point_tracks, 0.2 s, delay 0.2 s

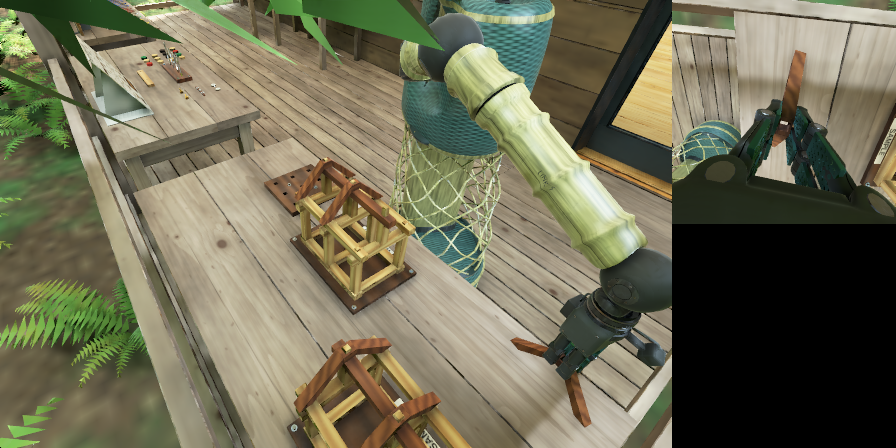R 413 243 638, 0 73 68, -92 28 -29, 18. Base. Camera 743, 0 -72 -69
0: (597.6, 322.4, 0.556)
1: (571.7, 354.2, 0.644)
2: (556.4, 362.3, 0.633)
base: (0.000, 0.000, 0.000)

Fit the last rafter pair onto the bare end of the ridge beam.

0: (554.2, 275.2, 0.561)
1: (534.1, 315.4, 0.645)
2: (518.4, 317.1, 0.643)
